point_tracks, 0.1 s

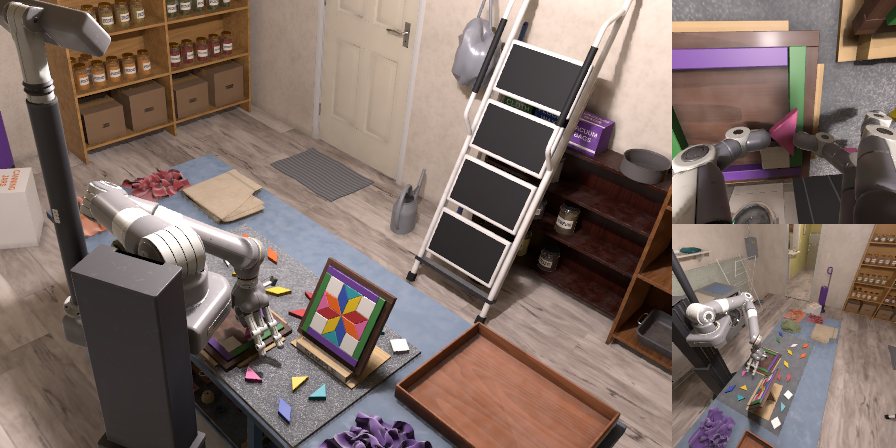R -256 316 1924, -3 85 53, 64 42 -65, 27, tips 0 -28 158, 30 111 168, 0 21 160, -30 111 167. Base. Camera 1435, 6 -82 -57
0: (247.6, 297.1, 1.861)
1: (245.2, 324.7, 1.940)
2: (253.8, 332.9, 1.909)
3: (0.000, -0.028, 0.158)
4: (0.030, 0.111, 0.168)
5: (0.000, 0.021, 0.160)
6: (-0.030, 0.111, 0.167)
base: (0.000, 0.000, 0.000)

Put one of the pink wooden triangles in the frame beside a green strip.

0: (245.6, 298.2, 1.869)
1: (244.6, 327.0, 1.942)
2: (250.9, 332.3, 1.923)
3: (0.000, -0.027, 0.157)
4: (0.030, 0.117, 0.163)
5: (0.000, 0.018, 0.159)
